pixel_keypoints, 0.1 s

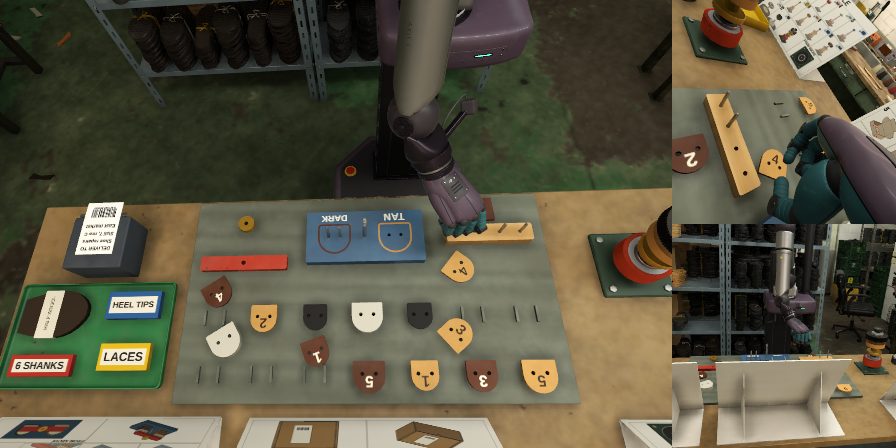R 221 -5 726, 11 45 89, 63 66 -41, 7, tips 18 31 107, 18 63 108, 6 43 74, -10 40 66, -21 39 60. Base. Camera 1634, -7 -39 -92

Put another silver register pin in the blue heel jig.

R667444506643486507656503504t500499499i500500500m500500500r500500500l500500500 B500500500
